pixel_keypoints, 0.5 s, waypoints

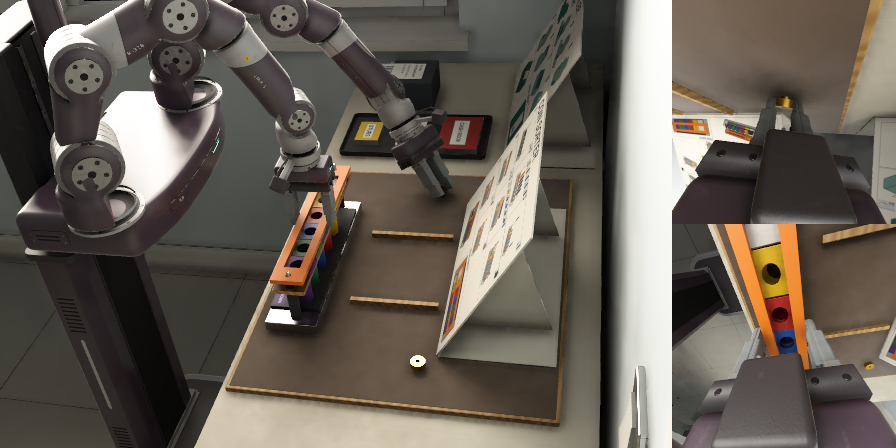R -42 -14 1590, 13 78 61, 96 4 -26, 57. L 216 -75 1778, 52 84 12, 69 -50 53, 24. Base. Camera 1071, -12 -79 -60

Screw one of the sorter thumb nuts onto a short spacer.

R466406499458485499494488500 L574369500609439499599450502 B500500500
